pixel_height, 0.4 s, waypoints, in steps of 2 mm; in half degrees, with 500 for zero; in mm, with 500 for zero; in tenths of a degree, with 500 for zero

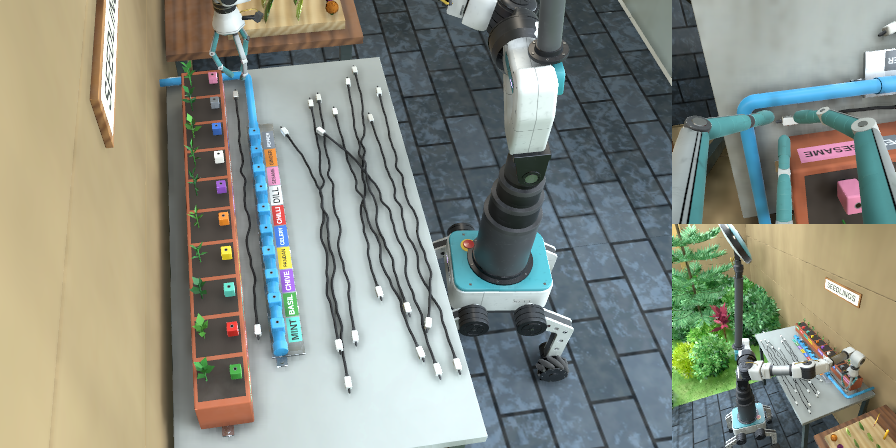R -269 1419 1662, 8 99 -8, -47 -4 -88, 27, tips 0 -20 199, 17 10 199, -17 10 199. Base. Camera 2294, 0 78 62, 100 0 0

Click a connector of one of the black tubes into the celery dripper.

R235082420499500501500t500501500i500500500m500500500
